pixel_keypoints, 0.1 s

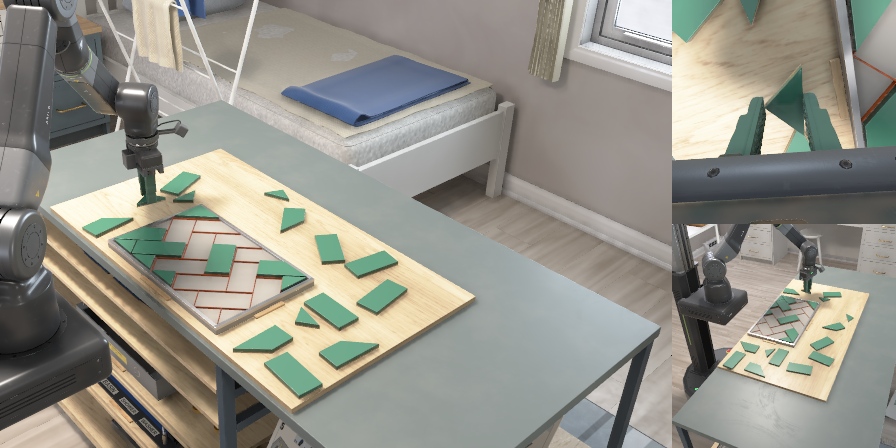R -422 -68 1826, -3 85 52, 50 46 -73, 33. Base. Camera 970, 3 -85 -52

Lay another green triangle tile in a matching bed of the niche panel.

R313391478316456479321471479 B500500500
